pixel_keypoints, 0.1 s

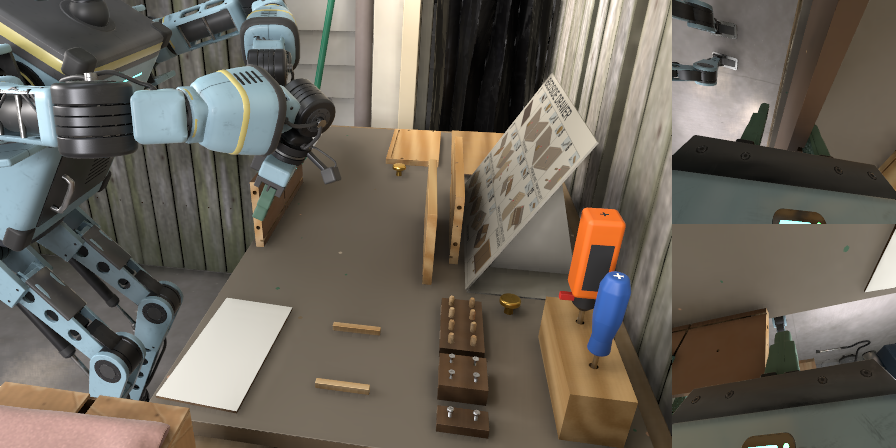R -131 -21 990, -41 77 50, -17 47 -86, 0. L -127 -106 1158, 0 89 46, 98 8 -16, 42. Base. Camera 551, 0 -89 -46

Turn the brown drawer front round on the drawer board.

R449395500426475502423485498 L434335500443422503432421497
